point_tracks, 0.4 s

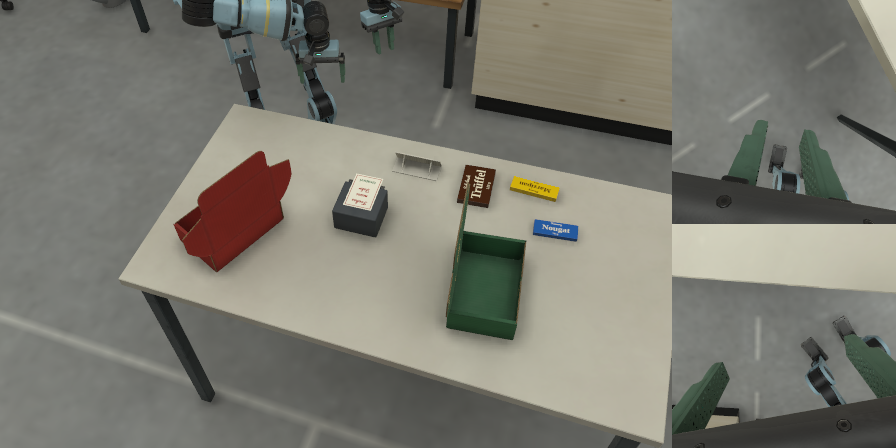R -40 -433 2028, 8 62 78, -100 0 10, 110. L 146 -529 2047, 15 74 65, -92 35 -19, 32. Base. Camera 1445, -7 -62 -78
0: (317.5, 43.9, 1.934)
1: (343.2, 76.6, 2.022)
2: (299.8, 77.6, 2.034)
10: (379.3, 8.4, 1.969)
11: (375.9, 48.9, 2.042)
12: (391.5, 43.7, 2.052)
base: (0.000, 0.000, 0.000)

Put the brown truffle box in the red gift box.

0: (317.8, 44.3, 1.934)
1: (343.5, 77.0, 2.022)
2: (300.0, 77.9, 2.034)
10: (379.7, 8.8, 1.968)
11: (376.2, 49.3, 2.042)
12: (391.8, 44.1, 2.052)
base: (0.044, 0.043, -0.022)
